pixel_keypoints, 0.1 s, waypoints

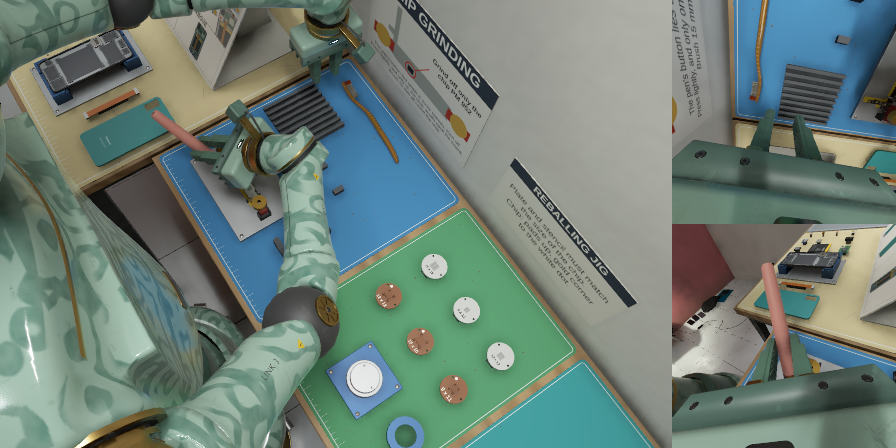R -226 -128 1026, -81 -13 57, 38 -86 35, 19. L -20 -269 1063, -4 37 93, -87 45 -22, 27. Base. Camera 990, 3 -37 -93

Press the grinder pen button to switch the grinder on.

R394377494348387510353373503 L489203500 B500500500
